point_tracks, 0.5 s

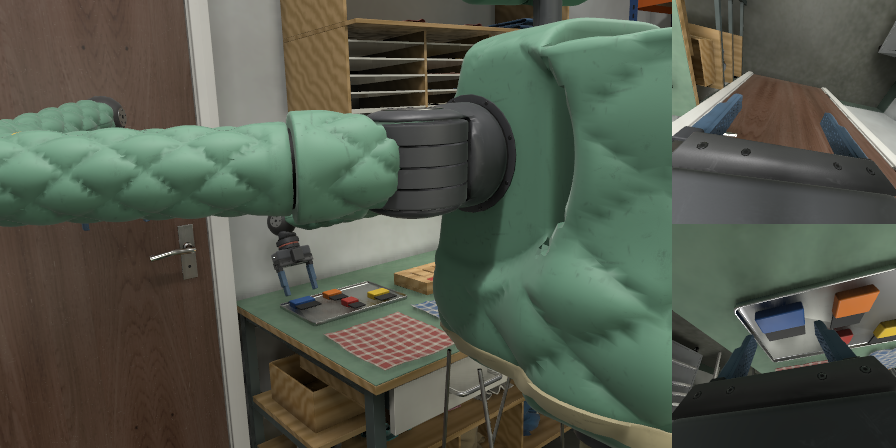R -103 189 1606, 29 94 -17, 83 -16 54, 81. L -456 -9 1136, 6 98 19, -83 16 -54, 110. Base. Camera 1346, -6 -98 -19
0: (288.9, 248.7, 1.626)
1: (285.0, 291.3, 1.579)
2: (314.7, 283.7, 1.633)
10: (107.7, 161.1, 1.112)
11: (82.0, 223.8, 1.100)
12: (147.3, 214.3, 1.171)
base: (0.000, 0.000, 0.000)

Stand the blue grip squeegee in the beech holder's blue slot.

0: (288.4, 249.9, 1.627)
1: (285.2, 292.4, 1.580)
2: (313.6, 285.1, 1.633)
10: (107.6, 161.2, 1.112)
11: (81.8, 223.9, 1.100)
12: (147.2, 214.4, 1.171)
